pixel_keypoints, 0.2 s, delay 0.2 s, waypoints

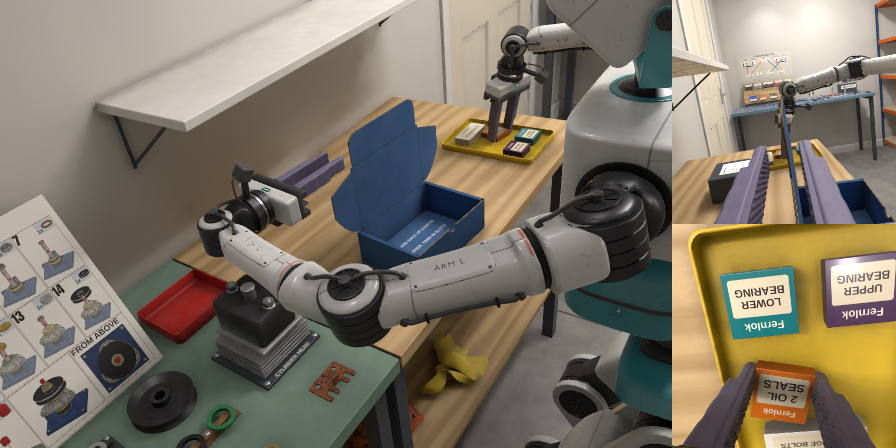R 442 -247 1577, 4 74 67, -78 44 -45, 53. L -11 -113 1077, 68 -50 54, 72 29 -63, 29. Base. Camera 761, -15 -82 -56

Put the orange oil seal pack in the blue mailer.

R665286465667341466651354468 L446453500503412501484403501 B500500500
